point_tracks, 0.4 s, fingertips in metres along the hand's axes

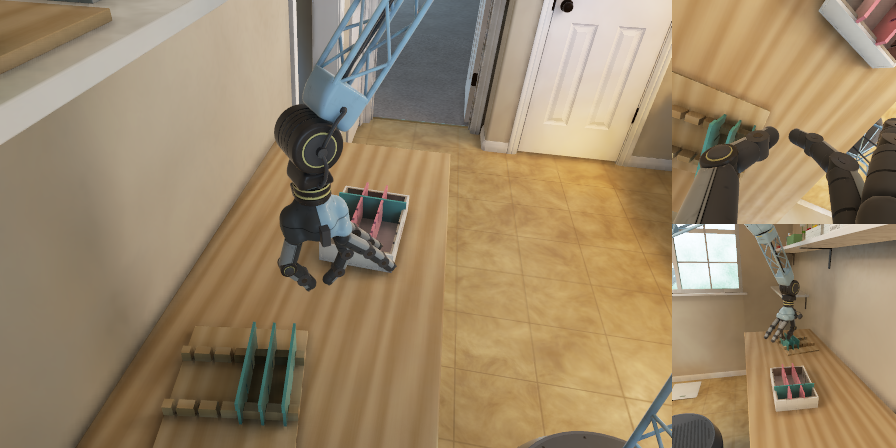R -30 95 913, 4 80 60, 94 -23 24, 12, tips 0 -19 176, 30 124 157, 0 17 178, -30 124 157. Base. Camera 757, 2 -80 -60
0: (313.9, 222.7, 0.840)
1: (309.6, 278.0, 0.909)
2: (326.6, 273.5, 0.917)
3 thumb: (0.000, -0.019, 0.176)
4 index: (0.030, 0.124, 0.157)
5 middle: (0.000, 0.017, 0.178)
6 ring: (-0.030, 0.124, 0.157)
base: (0.000, 0.000, 0.000)

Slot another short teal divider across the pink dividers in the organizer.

0: (291.1, 264.3, 0.769)
1: (287.5, 320.0, 0.839)
2: (307.0, 318.4, 0.840)
3 thumb: (0.000, -0.018, 0.176)
4 index: (0.030, 0.125, 0.158)
6 ring: (-0.030, 0.125, 0.157)
